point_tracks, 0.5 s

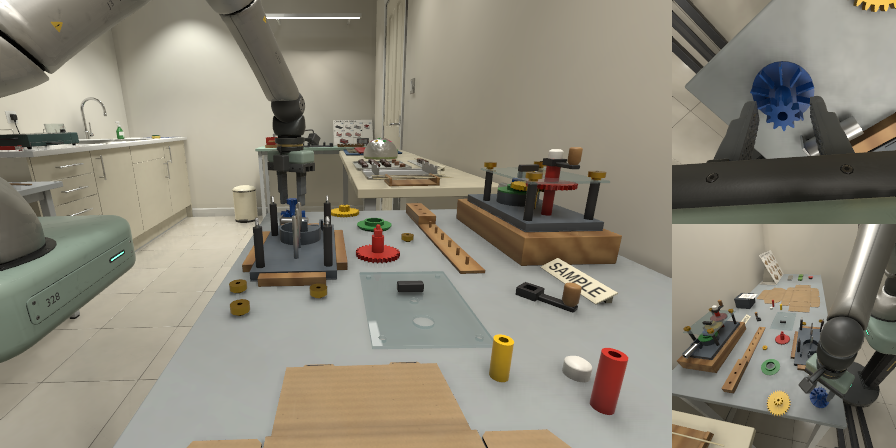R -108 -60 867, 1 96 28, 84 14 -52, 44. Base. Camera 1029, -1 -96 -28
0: (289.3, 149.9, 0.834)
1: (281.8, 197.6, 0.884)
2: (301.7, 200.4, 0.851)
base: (0.000, 0.000, 0.000)

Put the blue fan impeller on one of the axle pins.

0: (289.2, 149.6, 0.834)
1: (285.9, 198.0, 0.877)
2: (297.2, 199.6, 0.858)
